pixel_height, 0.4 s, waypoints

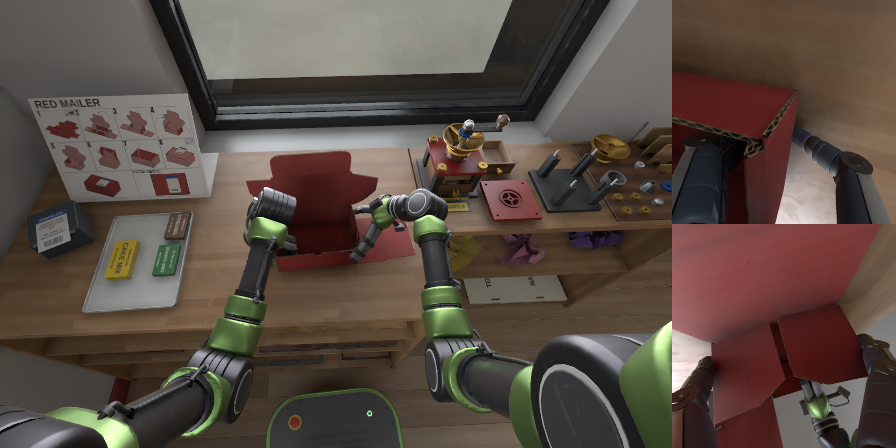R 41 777 467, -73 65 -18, 6 -21 -98, 126, tips 0 -81 142, 12 81 143, -12 88 137. L -152 801 415, 21 97 9, -97 22 -13, 24, tips 0 15 143, 12 -27 145, -12 -26 147. Base. Camera 819, 0 84 54, 100 0 0

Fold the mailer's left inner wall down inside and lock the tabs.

R350233039501500500500t500537510i500471509m500475511 L279251029506499486481t500479490i500518496m500522492 B500500500
